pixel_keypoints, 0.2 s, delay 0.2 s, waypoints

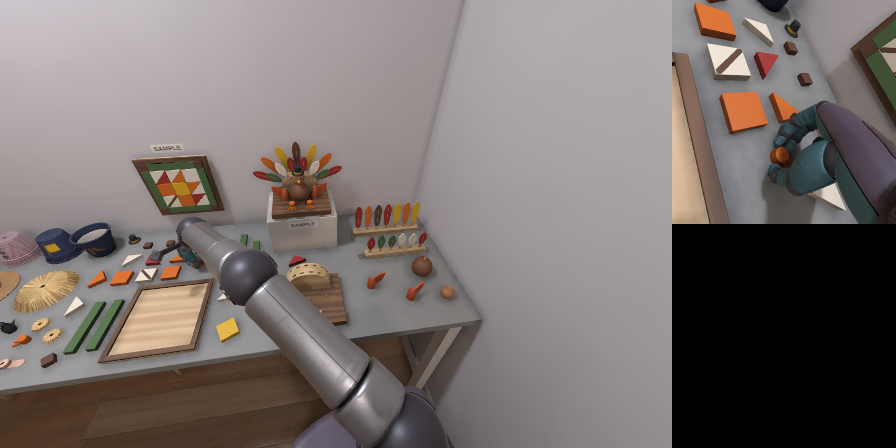R -494 137 868, 0 76 65, -79 -40 47, 22, tips 15 29 124, 24 65 125, 6 65 125, -10 40 66, -21 39 60. Base. Head -20 40. Camera 681, 0 -77 -64

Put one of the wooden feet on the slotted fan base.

R344520501360560504356554498t500505500i500492500m500494500r500500500l500499500 B500500500 E501500
